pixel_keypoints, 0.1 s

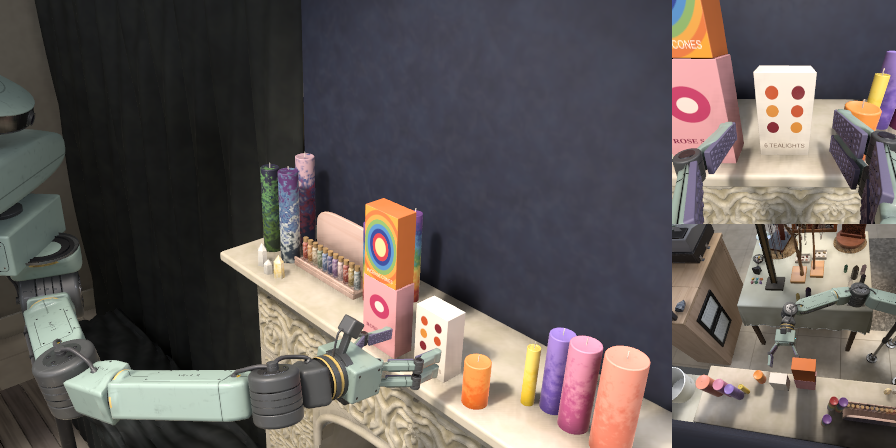R 109 189 1078, 77 -14 63, 63 32 -71, 90. Camera 1734, 0 -91 -42

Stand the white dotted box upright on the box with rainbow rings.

R514712503548659503598707503
